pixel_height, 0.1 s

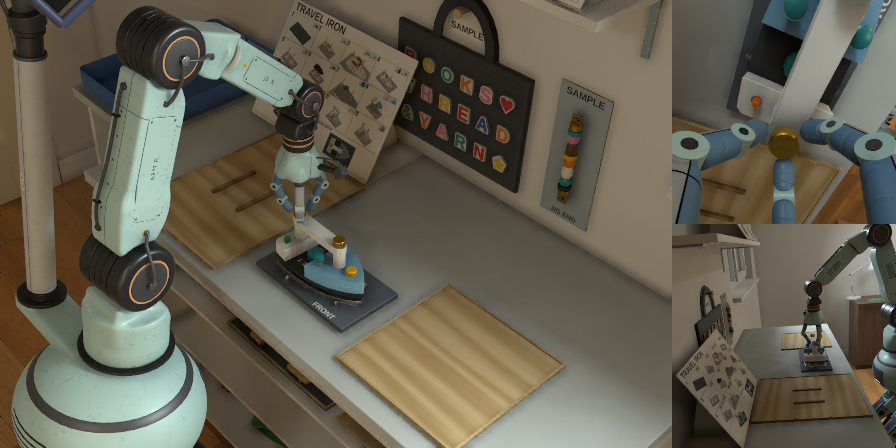R -65 1122 1463, 0 100 0, -84 0 -54, 30, tips 0 -23 147, 20 12 147, -20 12 147. Base. Camera 1261, 0 62 78, 100 0 0

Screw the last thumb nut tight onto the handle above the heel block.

R299208139500500500498t500502500i498499500m502499500
